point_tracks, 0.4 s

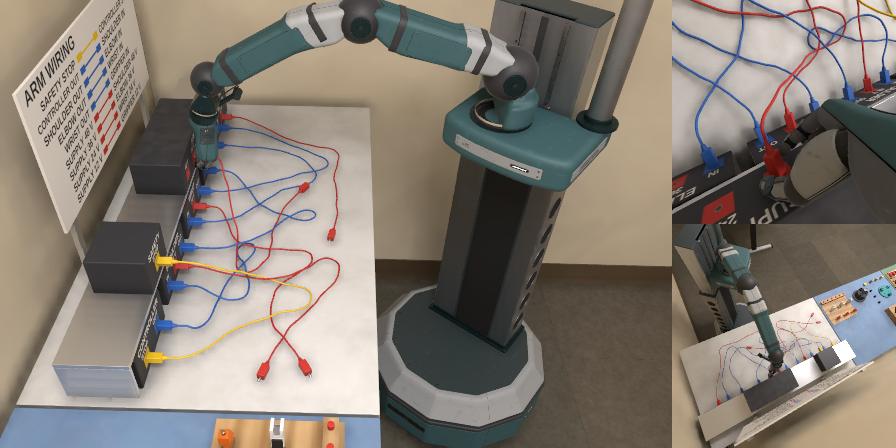R -336 -170 1505, -43 16 89, 16 98 -10, 18, tips 15 24 124, 15 70 125, 7 44 73. Base. Camera 1814, 1 -75 -66
0: (210.9, 140.2, 1.399)
1: (197.6, 146.6, 1.507)
2: (199.7, 161.5, 1.503)
3: (0.015, 0.024, 0.124)
4: (0.015, 0.070, 0.125)
5: (0.007, 0.044, 0.073)
base: (0.000, 0.000, 0.000)

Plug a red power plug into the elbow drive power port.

0: (236.2, 130.7, 1.379)
1: (221.1, 137.8, 1.488)
2: (223.0, 152.7, 1.484)
3: (0.016, 0.024, 0.124)
